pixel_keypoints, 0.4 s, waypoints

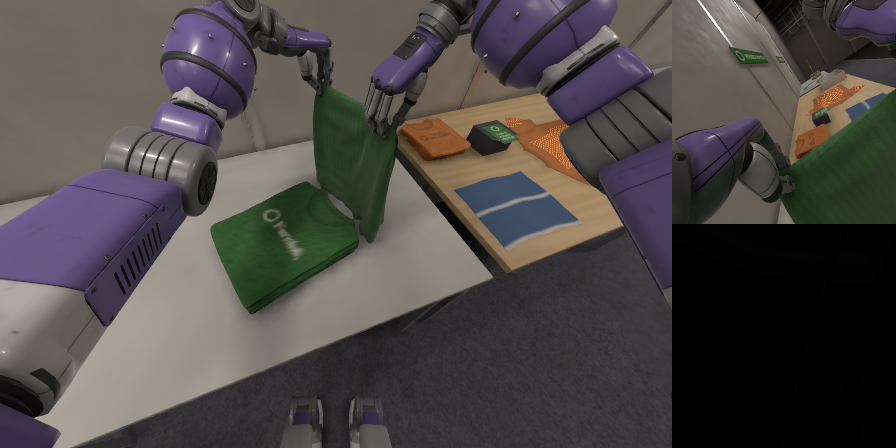R 103 -178 419, 0 59 81, -89 37 -26, 3, tips 16 45 122, 21 64 125, 4 63 124, -12 58 121. L -24 -323 524, 27 39 88, -74 67 -7, 3, tips 15 -32 124, 21 -50 125, 5 -50 127, -12 -47 122. Base. Head 0 54. Camera 1365, 0 -59 -81

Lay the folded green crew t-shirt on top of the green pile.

R479325413491423436483428441t503525487i499483494m501492497r499499499 L396263441430347454435341452t505466485i497521489m500512493 B500500500
